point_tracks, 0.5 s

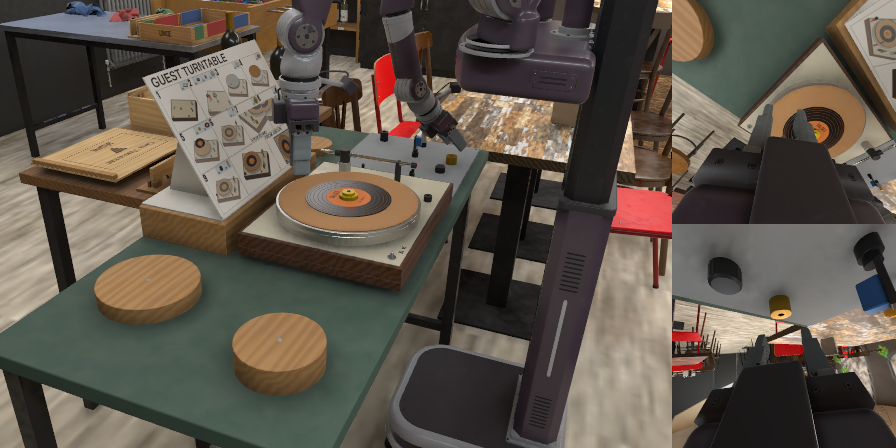R 318 -221 1642, 61 50 62, -47 -41 78, 47. L -63 -106 1073, -3 89 46, -21 -46 86, 32. Base. Camera 608, 2 -89 -46
0: (431.0, 113.4, 1.568)
1: (461.7, 144.5, 1.616)
2: (446.1, 136.8, 1.669)
10: (299.0, 95.1, 1.018)
11: (296.5, 157.0, 1.096)
12: (301.1, 168.0, 1.051)
base: (0.000, 0.000, 0.000)

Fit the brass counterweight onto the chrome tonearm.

0: (428.9, 128.5, 1.586)
1: (459.2, 158.8, 1.635)
2: (443.9, 150.8, 1.687)
10: (299.0, 95.1, 1.018)
11: (296.4, 157.0, 1.096)
12: (301.1, 168.0, 1.051)
